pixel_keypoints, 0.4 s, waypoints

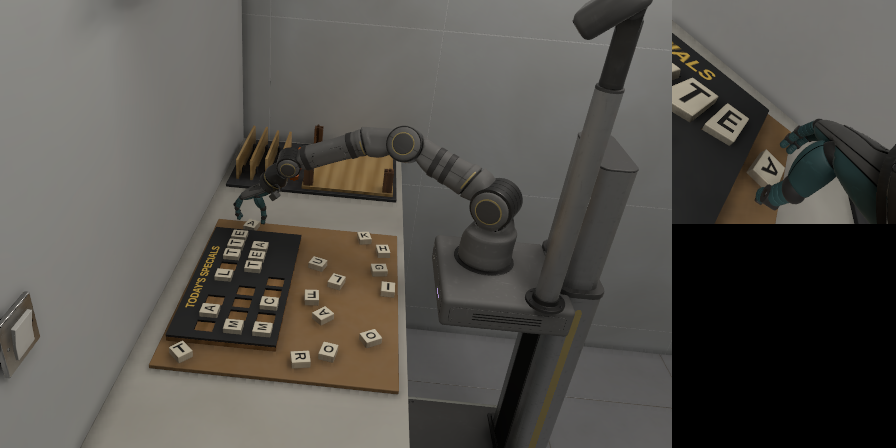R -239 -17 1724, -6 86 51, -95 -21 23, 58, tips 13 4 105, 18 74 105, 4 75 105. Base. Camera 939, 6 -85 -52

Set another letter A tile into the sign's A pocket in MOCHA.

R415439503427499504404491502t500506500i500494500m500495500 B500500500
